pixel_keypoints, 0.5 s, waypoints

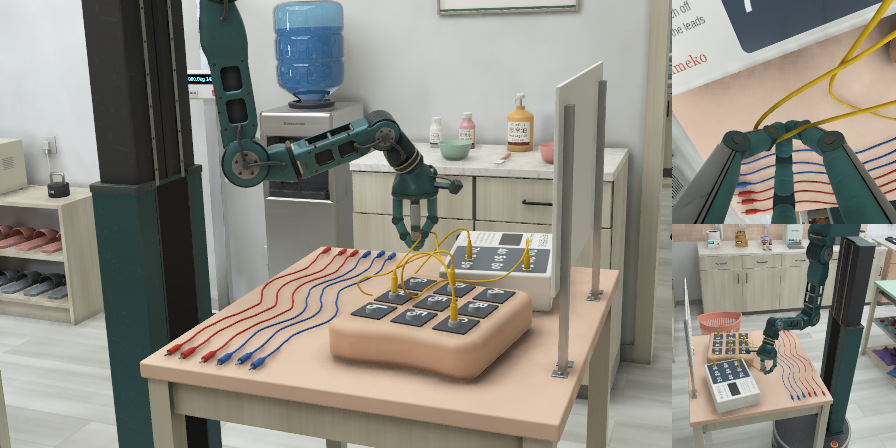R 160 36 1776, 4 97 24, -90 14 -40, 0, tips 0 -5 153, 7 4 154, -7 4 153. Base. Camera 552, -4 -97 -24

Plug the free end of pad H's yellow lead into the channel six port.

R575414492583500496574503496t500508495i488493493m510494494 B500500499
